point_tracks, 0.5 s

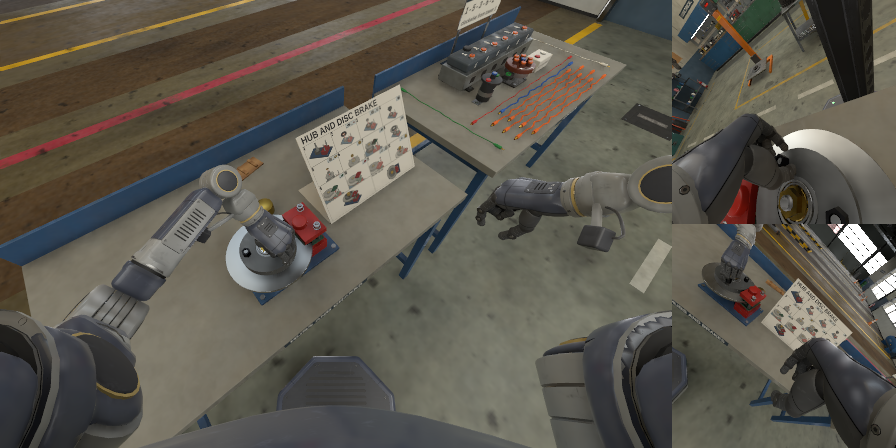R 309 7 523, 0 54 84, -71 -59 38, 16, tips 15 25 124, 15 69 125, 6 44 74, -10 40 66, -22 39 59. L -147 86 683, 0 54 84, -86 -43 28, 11, tips 15 -29 125, 15 -66 126, 7 -44 74, -10 -40 66, -21 -39 60. Base. Head 0 57. Camera 756, 0 -54 -84
0: (529.6, 186.4, 0.422)
1: (500.9, 232.1, 0.516)
2: (483.6, 221.0, 0.530)
3: (0.015, 0.025, 0.124)
4: (0.015, 0.069, 0.125)
5: (0.006, 0.044, 0.074)
6: (-0.010, 0.040, 0.066)
7: (-0.022, 0.039, 0.059)
10: (267.7, 233.0, 0.582)
11: (273.0, 253.6, 0.688)
12: (282.7, 259.3, 0.679)
13: (0.015, -0.029, 0.125)
14: (0.015, -0.066, 0.126)
15: (0.007, -0.044, 0.074)
16: (-0.010, -0.040, 0.066)
17: (-0.021, -0.039, 0.060)
base: (0.000, 0.000, 0.000)
head: (0.002, 0.999)

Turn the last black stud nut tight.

0: (528.9, 185.6, 0.424)
1: (500.5, 231.2, 0.518)
2: (483.3, 220.2, 0.532)
4: (0.015, 0.068, 0.125)
6: (-0.010, 0.040, 0.065)
7: (-0.021, 0.040, 0.059)
10: (274.8, 221.5, 0.599)
11: (278.8, 243.6, 0.705)
12: (288.2, 248.9, 0.696)
14: (0.015, -0.065, 0.125)
15: (0.007, -0.043, 0.073)
16: (-0.010, -0.041, 0.066)
